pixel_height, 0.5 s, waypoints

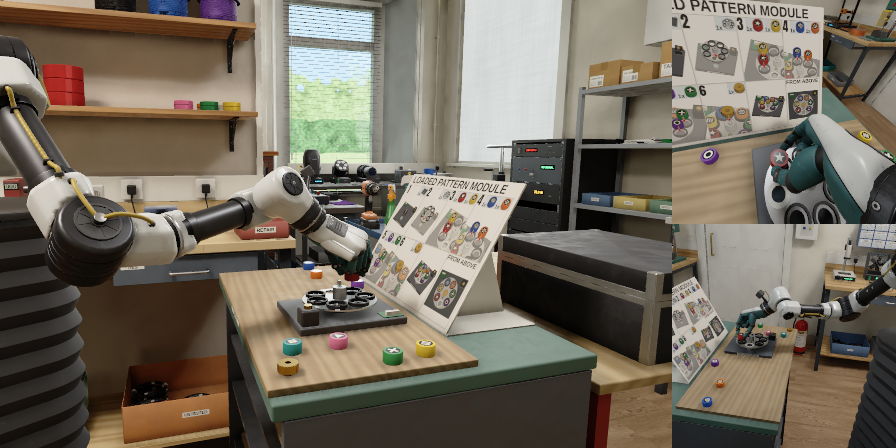R 33 226 938, 12 85 51, 97 0 -24, 15, tips 15 26 124, 15 66 125, 7 45 62, -10 43 56, -22 42 51. Base. Camera 317, 0 14 99, 100 -1 0

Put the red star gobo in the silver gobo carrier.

R352272086500499500486t501508499i501491498m500500500r500500500l500500500 B500500500
